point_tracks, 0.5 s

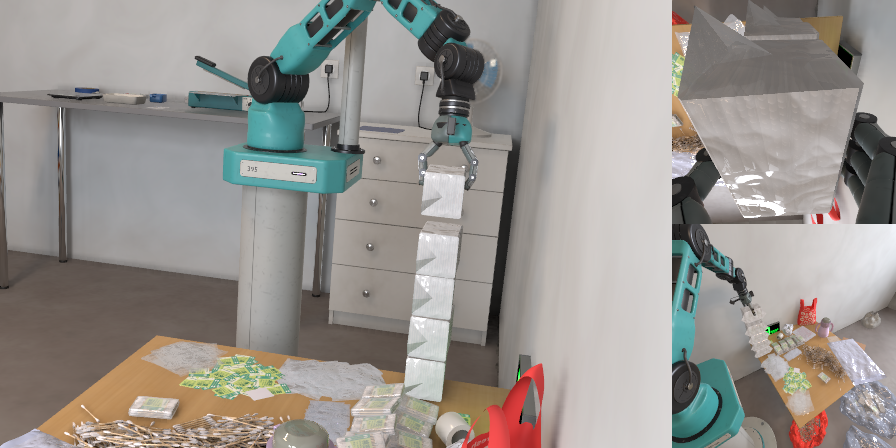R 214 -84 1440, -10 99 2, 98 10 -18, 70, tips 0 -45 122, 19 39 123, 0 39 123, -19 40 123. Camera 647, 7 -97 -22
0: (452.3, 118.1, 1.438)
1: (422.5, 177.7, 1.448)
2: (469.2, 182.1, 1.431)
3: (0.000, -0.045, 0.122)
4: (0.019, 0.039, 0.123)
5: (0.000, 0.039, 0.123)
6: (-0.019, 0.040, 0.123)

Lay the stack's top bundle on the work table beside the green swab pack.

0: (446.0, 117.1, 1.434)
1: (420.0, 177.1, 1.443)
2: (459.0, 180.8, 1.430)
3: (0.000, -0.027, 0.121)
4: (0.019, 0.027, 0.122)
5: (0.000, 0.027, 0.122)
6: (-0.019, 0.027, 0.122)
